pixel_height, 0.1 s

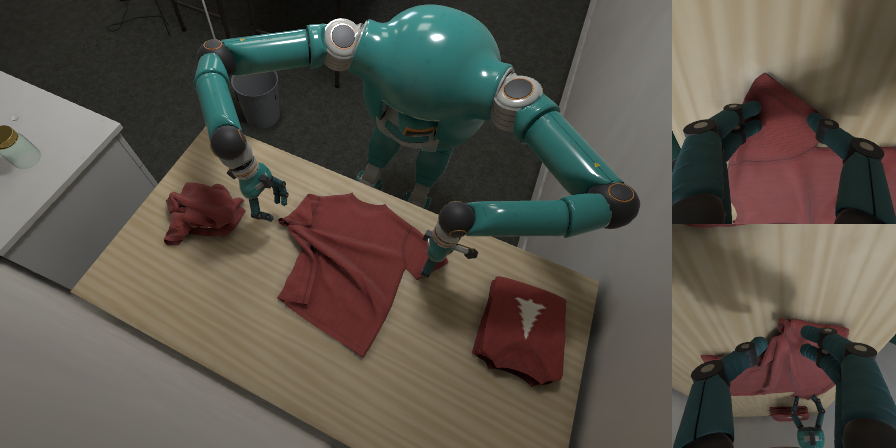R -149 874 479, 30 94 -15, 44 0 90, 36, tips 0 -27 145, 12 26 146, -12 26 147. L 254 932 360, 0 100 1, -45 1 -89, 51, tips 0 35 145, 12 -33 147, -12 -33 146. Base. Camera 950, 1 90 44, 100 -1 0

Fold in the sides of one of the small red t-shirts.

R272206093506506509506t500496500i500503500m500503500 L429259018500500500501t500500500i500500500m500500500 B500500500
